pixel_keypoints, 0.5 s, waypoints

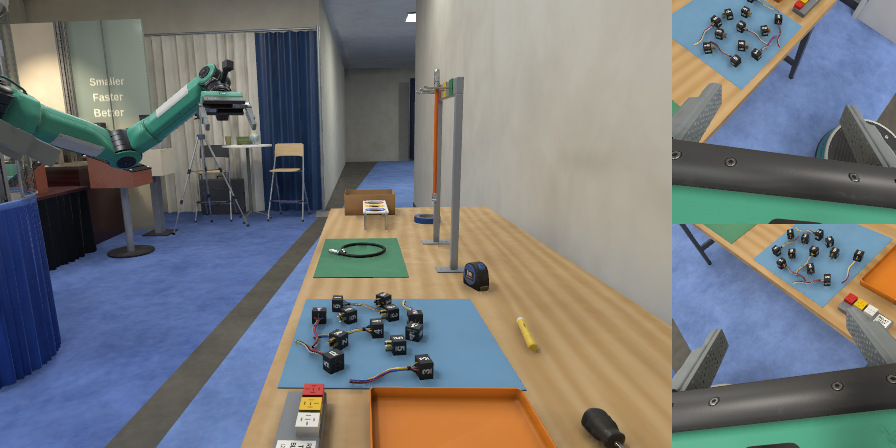R -355 -84 523, 56 38 73, 75 15 -65, 110. L -275 -259 1186, 36 73 -58, -90 10 -43, 110. Base. Camera 415, -2 -98 -21

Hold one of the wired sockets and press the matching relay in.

R102296500177387500212393500 L385312500 B542496496
